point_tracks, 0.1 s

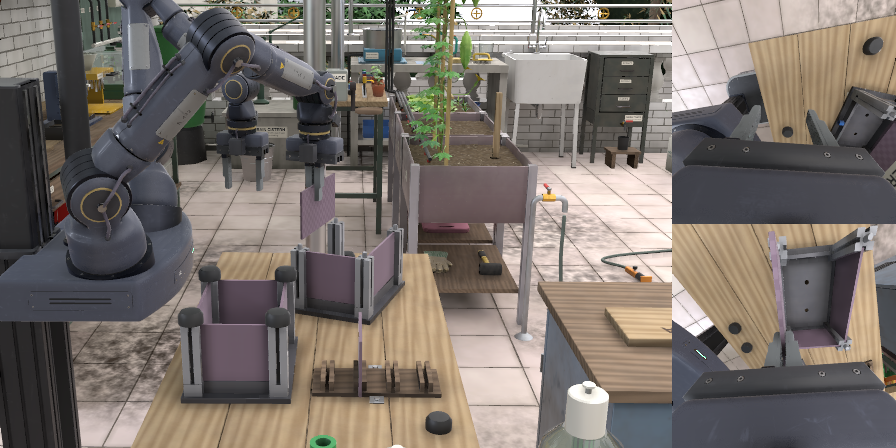R -44 -62 1716, 0 96 29, 93 11 -35, 4. L -213 -92 1897, 0 96 29, 97 8 -25, 66. Base. Camera 673, 0 -96 -29
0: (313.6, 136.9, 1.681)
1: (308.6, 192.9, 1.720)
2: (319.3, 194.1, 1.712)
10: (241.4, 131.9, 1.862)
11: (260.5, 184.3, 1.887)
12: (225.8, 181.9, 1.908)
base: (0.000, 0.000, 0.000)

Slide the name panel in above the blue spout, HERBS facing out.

0: (313.8, 143.8, 1.687)
1: (309.7, 199.6, 1.726)
2: (318.5, 200.5, 1.719)
10: (241.3, 131.9, 1.862)
11: (260.5, 184.3, 1.887)
12: (225.8, 181.9, 1.908)
